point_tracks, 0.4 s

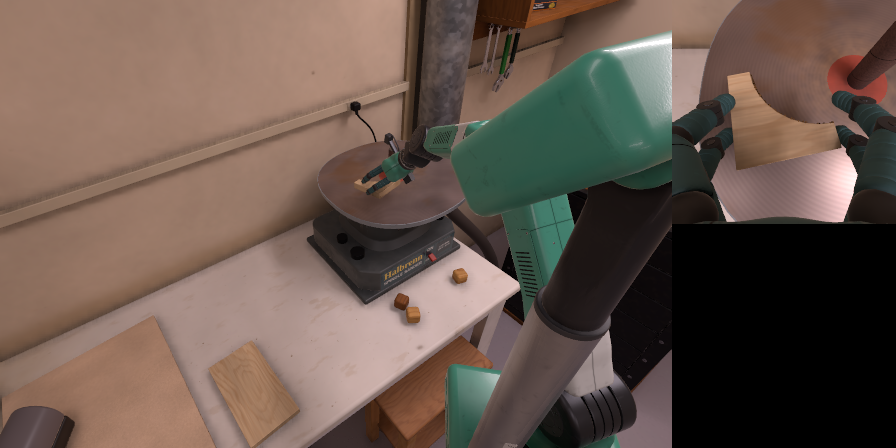R 136 -133 1076, -33 22 92, 82 -42 40, 87, tips 18 -52 146, 18 52 147, -18 57 146, -18 -57 146. Camera 956, -7 -76 -64
0: (400.6, 163.4, 0.966)
1: (366.5, 185.2, 1.055)
2: (393.9, 172.0, 1.098)
3: (0.018, -0.052, 0.146)
4: (0.018, 0.052, 0.147)
5: (-0.018, 0.057, 0.146)
6: (-0.018, -0.057, 0.146)

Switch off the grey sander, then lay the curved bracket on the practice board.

0: (399.4, 164.2, 0.962)
1: (365.0, 186.3, 1.050)
2: (392.5, 172.8, 1.094)
3: (0.018, -0.052, 0.147)
5: (-0.018, 0.038, 0.147)
6: (-0.018, -0.039, 0.147)
